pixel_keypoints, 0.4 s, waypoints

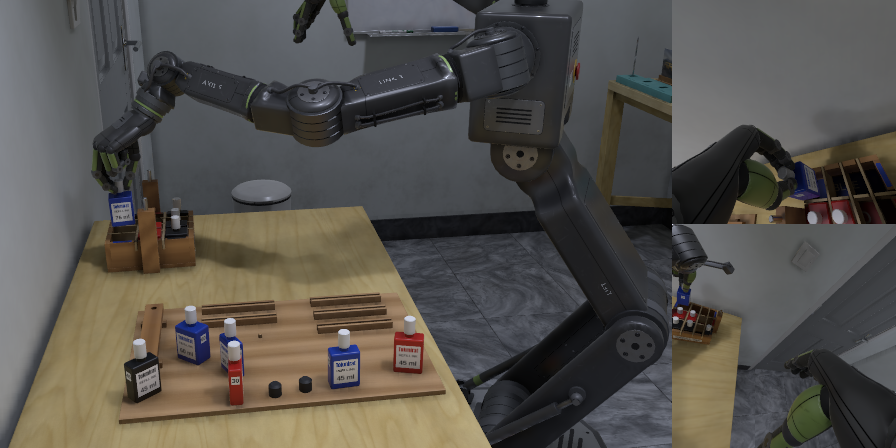R -23 -379 1557, 0 93 37, -93 -13 33, 96, tips 15 -12 123, 21 106 124, 4 106 125, -13 107 122, -28 104 102. L -395 -73 1386, -2 93 37, 87 -16 46, 8, tips 16 -35 124, 23 -57 126, 7 -58 126, -10 -43 56, -22 -42 51. Base. Camera 611, 0 -93 -37

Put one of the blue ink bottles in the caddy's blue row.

R487137500514225500462220500t500500500 L280359506290453504279456507t500490497i499505498m500506497r500501500l501501501 B500501500
